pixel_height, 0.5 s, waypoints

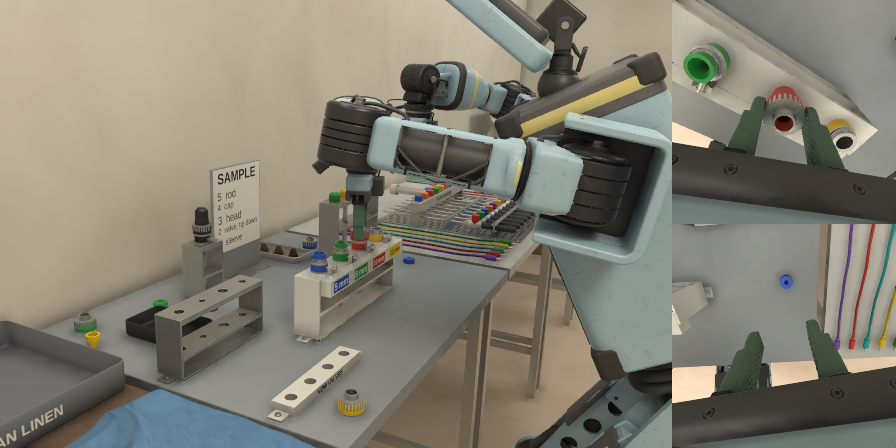R 198 258 1521, 0 100 0, 33 0 94, 44. L 56 344 1249, 0 100 0, 17 0 99, 37. Base. Camera 501, 1 26 97, 100 -2 0

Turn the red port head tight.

R415166244500500500500 L359230156500625499490
